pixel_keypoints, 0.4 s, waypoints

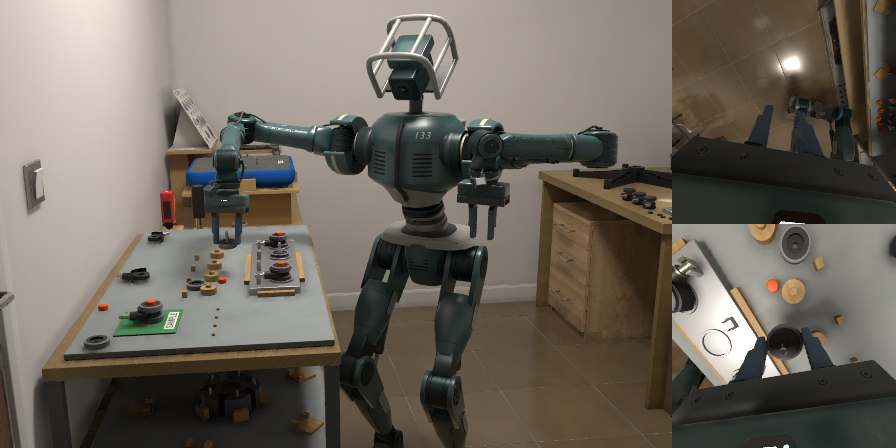R -289 42 1838, -1 100 9, -99 -2 16, 48. L 340 22 1613, 2 97 25, -87 -11 48, 31. Base. Camera 585, -2 -97 -24

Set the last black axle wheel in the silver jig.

R434460487445529490424528489 L646437500 B500500500
